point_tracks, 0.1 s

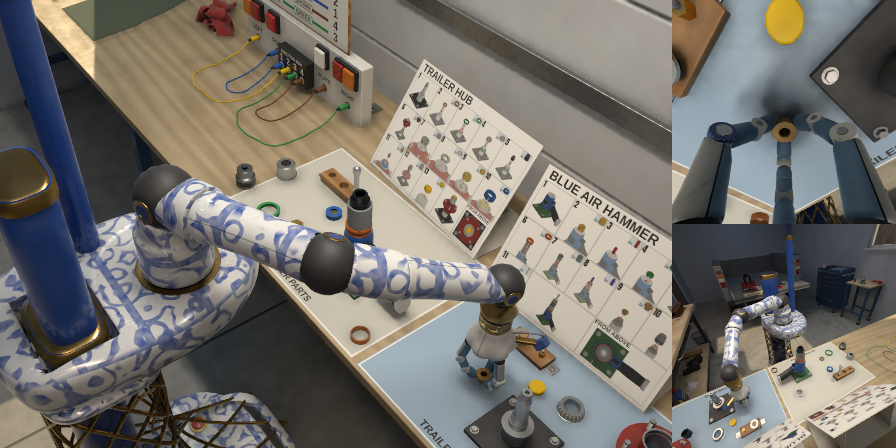R 287 290 1466, 0 74 68, -67 50 -55, 25, tips 0 -20 146, 18 10 146, -18 10 146. Base. Camera 1231, 0 -73 -68
0: (491.6, 332.8, 1.385)
1: (489.5, 365.2, 1.478)
2: (476.6, 379.3, 1.454)
3: (0.000, -0.020, 0.146)
4: (0.018, 0.010, 0.146)
5: (-0.018, 0.010, 0.146)
base: (0.000, 0.000, 0.000)

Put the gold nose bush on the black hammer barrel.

0: (490.9, 319.8, 1.369)
1: (486.6, 355.7, 1.459)
2: (477.9, 365.1, 1.442)
3: (0.000, -0.013, 0.143)
4: (0.008, 0.005, 0.142)
5: (-0.008, 0.005, 0.142)
